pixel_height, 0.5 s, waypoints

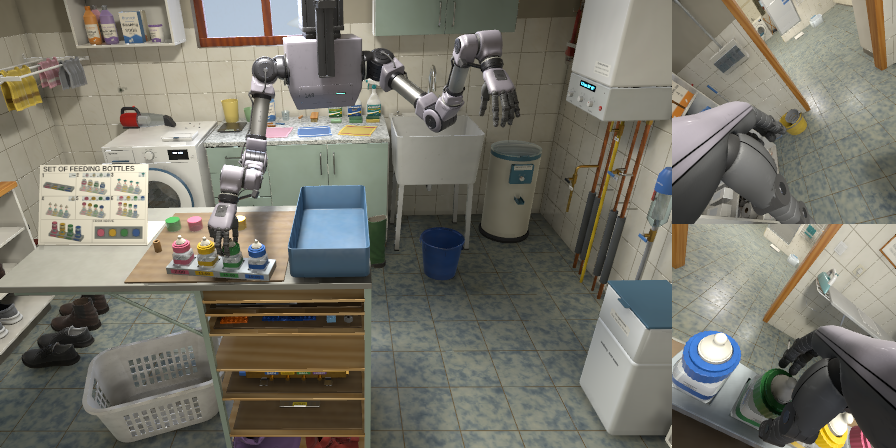R -362 747 1284, -1 100 1, -22 1 -98, 67, tips 15 6 124, 24 87 126, 5 88 125, -11 40 66, -27 37 59. L 453 379 1379, 0 100 0, -16 0 99, 96, tips 15 12 123, 26 -105 124, 5 -106 125, -16 -106 122, -40 -102 103. Base. Camera 851, -1 47 88, 100 3 0

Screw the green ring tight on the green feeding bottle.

R229245104501382499487t500508500i499493500m500492500r500500499l500500500 L489117471500500500500t500500500i500500500m500500500 B500500500
